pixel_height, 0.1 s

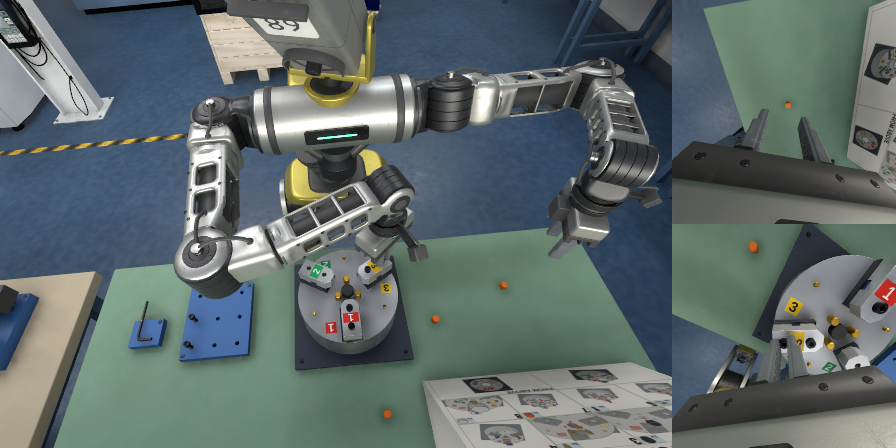R 59 610 351, 0 100 0, -69 0 -72, 11. L 392 576 356, 0 100 0, -28 0 -96, 42. Base. Camera 757, -5 81 58, 100 6 0

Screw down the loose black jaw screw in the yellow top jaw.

R381257147499554500489 L555241181500500500500 B500500500
